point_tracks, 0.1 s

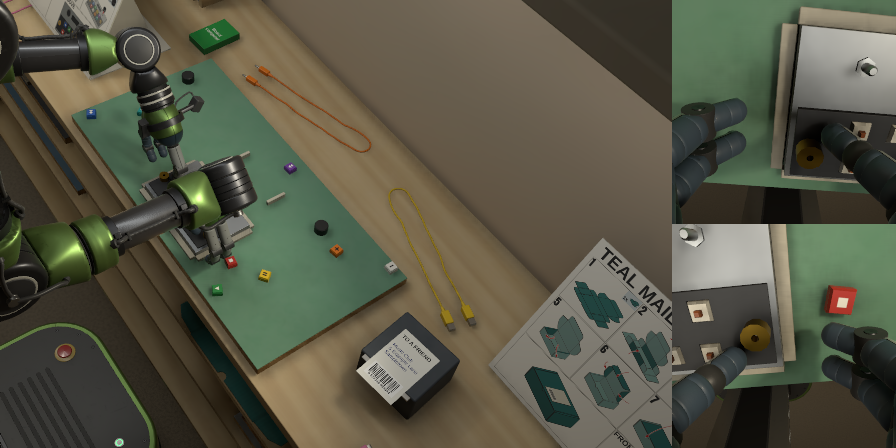R -226 28 1391, -10 59 80, 60 68 -43, 47, tips 0 -33 145, 12 32 146, -12 32 146. L -312 -110 1484, -10 59 80, 60 68 -42, 47, tips 0 33 145, 12 -31 147, -12 -32 147. Base. Camera 1215, 10 -59 -80
0: (202.3, 196.2, 1.295)
1: (194.0, 225.9, 1.406)
2: (214.6, 252.7, 1.377)
3: (0.000, -0.033, 0.145)
4: (0.012, 0.032, 0.146)
5: (-0.012, 0.032, 0.146)
10: (161.0, 118.1, 1.387)
11: (174.9, 175.1, 1.469)
12: (156.4, 151.5, 1.498)
13: (0.000, 0.033, 0.145)
14: (0.012, -0.031, 0.147)
15: (-0.012, -0.032, 0.147)
base: (0.000, 0.000, 0.000)

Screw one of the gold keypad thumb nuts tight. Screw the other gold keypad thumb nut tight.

0: (202.8, 195.6, 1.297)
1: (194.7, 228.2, 1.403)
2: (214.8, 249.0, 1.382)
3: (0.000, -0.025, 0.145)
4: (0.012, 0.024, 0.146)
5: (-0.012, 0.024, 0.146)
10: (160.7, 119.0, 1.385)
11: (174.8, 173.8, 1.471)
12: (155.8, 154.6, 1.493)
13: (0.000, 0.025, 0.146)
14: (0.012, -0.026, 0.147)
15: (-0.012, -0.027, 0.147)
